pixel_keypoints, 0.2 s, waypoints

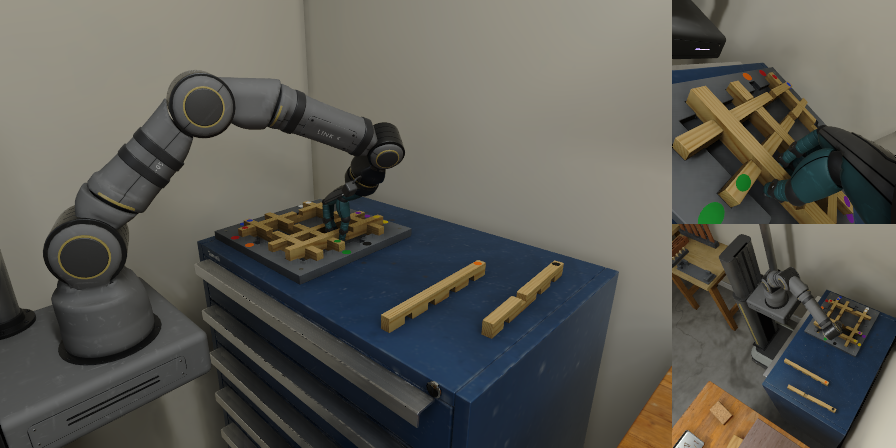R 3 20 942, 1 94 33, -69 -23 68, 10, tips 13 27 106, 18 50 107, 3 50 106. Base. Camera 390, -3 -93 -36

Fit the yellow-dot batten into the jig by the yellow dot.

R499431502504519506496516498t500521493i499491497m501490495 B500500500
